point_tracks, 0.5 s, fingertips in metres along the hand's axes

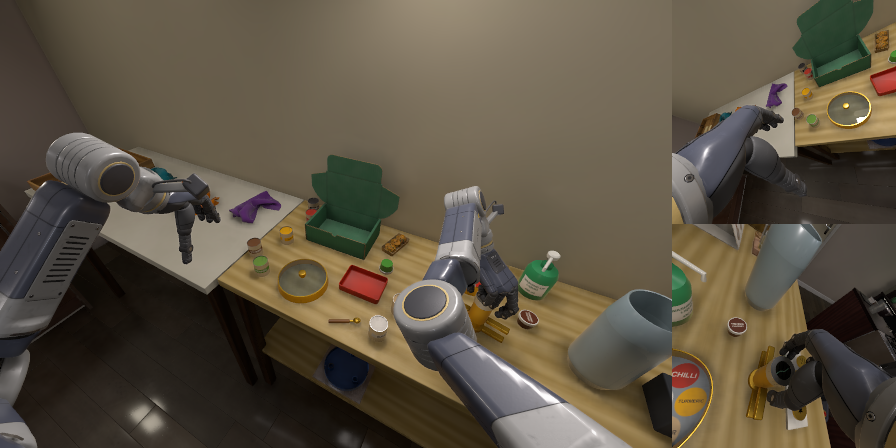R 346 173 661, 0 77 63, 58 52 -63, 60, tips 15 9 124, 24 84 125, 6 85 125, -10 40 66, -21 39 60. L -264 23 562, 0 78 63, -9 62 -78, 96, tips 15 12 123, 21 -106 124, 4 -106 125, -13 -107 122, -28 -104 102. Base. Camera 1387, 0 -78 -63
0: (504.4, 262.4, 0.585)
1: (469.7, 286.7, 0.686)
2: (501.4, 310.4, 0.636)
3 thumb: (0.015, 0.009, 0.124)
4 index: (0.024, 0.084, 0.125)
5 middle: (0.006, 0.085, 0.125)
6 ring: (-0.010, 0.040, 0.066)
7 little: (-0.021, 0.039, 0.060)
10: (179.5, 181.8, 0.487)
11: (185.9, 256.0, 0.517)
12: (212.8, 217.0, 0.607)
13 thumb: (0.015, 0.012, 0.123)
14 index: (0.021, -0.106, 0.124)
15 middle: (0.004, -0.106, 0.125)
16 ring: (-0.013, -0.107, 0.122)
17 little: (-0.028, -0.104, 0.102)
base: (0.000, 0.000, 0.000)

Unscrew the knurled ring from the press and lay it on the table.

0: (505.4, 262.2, 0.584)
1: (476.5, 291.2, 0.674)
2: (494.9, 305.0, 0.645)
3 thumb: (0.015, 0.025, 0.124)
4 index: (0.024, 0.072, 0.125)
5 middle: (0.006, 0.073, 0.125)
6 ring: (-0.009, 0.040, 0.066)
10: (179.6, 181.8, 0.487)
11: (186.0, 256.0, 0.517)
12: (212.8, 216.9, 0.607)
